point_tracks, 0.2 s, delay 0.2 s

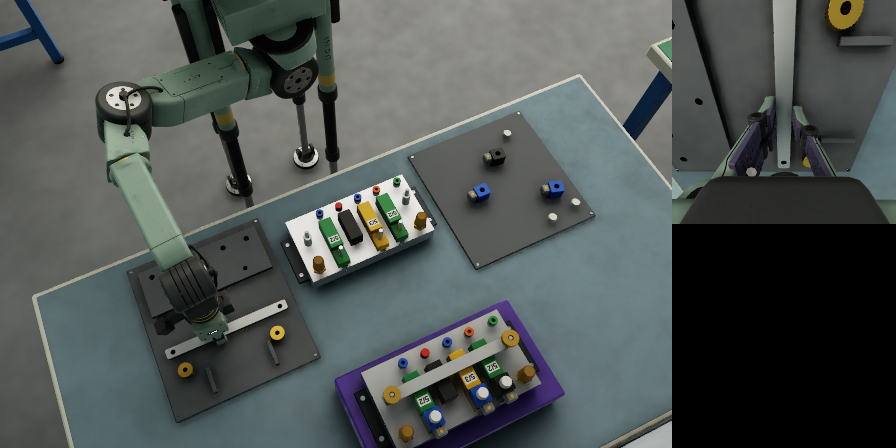R -223 201 1166, 1 44 90, 41 82 -41, 20. Base. Camera 1149, -2 -44 -90
0: (203.7, 309.4, 1.059)
1: (213.2, 320.4, 1.174)
2: (220.2, 339.1, 1.158)
base: (0.000, 0.000, 0.000)

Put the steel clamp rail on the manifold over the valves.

0: (201.0, 305.5, 1.040)
1: (212.7, 321.7, 1.152)
2: (216.2, 331.3, 1.144)
